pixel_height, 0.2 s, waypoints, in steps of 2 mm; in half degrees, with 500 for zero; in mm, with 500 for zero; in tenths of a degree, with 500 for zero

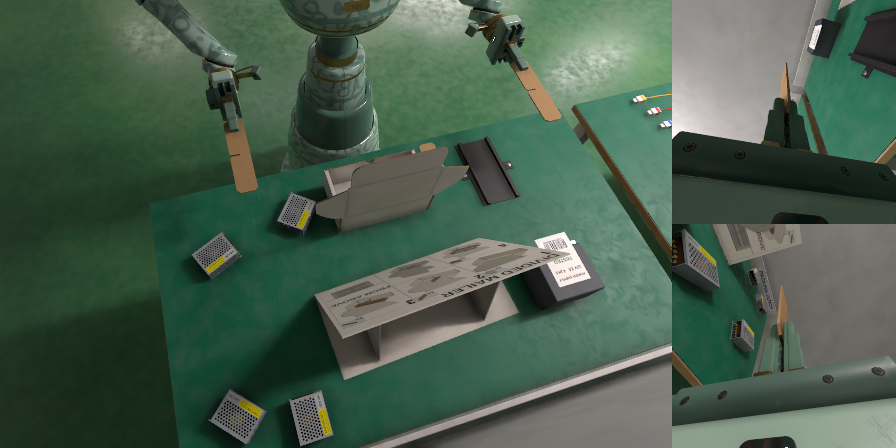R -207 769 597, 27 0 -96, 1 -100 1, 3. L 474 761 790, 27 0 -96, 0 100 0, 3. Base. Camera 1737, 2 90 43, 100 -3 0

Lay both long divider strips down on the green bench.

R235133474500500500501 L517073478500500500501
